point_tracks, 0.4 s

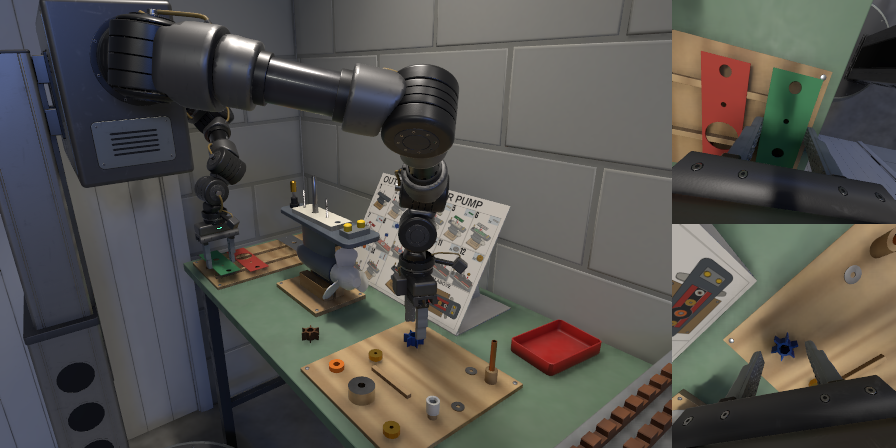R 163 206 938, 4 94 33, 15 32 -93, 58. L -329 105 1301, 4 94 33, -82 22 -53, 57. Base. Camera 560, -3 -94 -34
0: (415.5, 270.1, 0.898)
1: (408.5, 313.4, 0.974)
2: (420.6, 333.4, 0.902)
10: (214.6, 220.2, 1.261)
11: (206.7, 263.5, 1.280)
12: (232.5, 256.5, 1.321)
base: (0.000, 0.000, 0.000)

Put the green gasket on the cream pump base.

0: (415.7, 270.3, 0.898)
1: (408.7, 313.5, 0.974)
2: (420.7, 333.6, 0.901)
10: (223.6, 194.9, 1.215)
11: (216.8, 239.6, 1.238)
12: (240.0, 233.9, 1.274)
